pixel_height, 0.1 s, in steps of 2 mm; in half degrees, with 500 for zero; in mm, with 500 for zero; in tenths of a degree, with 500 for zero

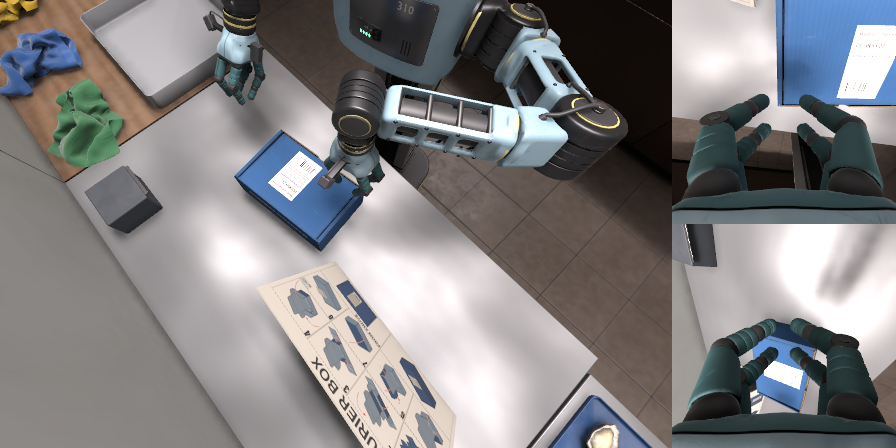R -227 564 494, -26 91 -32, 53 41 75, 12, tips 19 -14 131, 19 14 131, -19 14 131, -19 -15 131. L 22 572 282, -1 100 0, -78 0 63, 30, tips 18 23 131, 19 -23 132, -19 -23 131, -19 23 131. Base. Camera 1577, -2 95 31, 100 2 0

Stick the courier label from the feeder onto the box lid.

R239092507500500500501t500500500i500501500m500501500r500500500 L363182507500500499499t500500499i500500500m500500500r500500500 B500500500
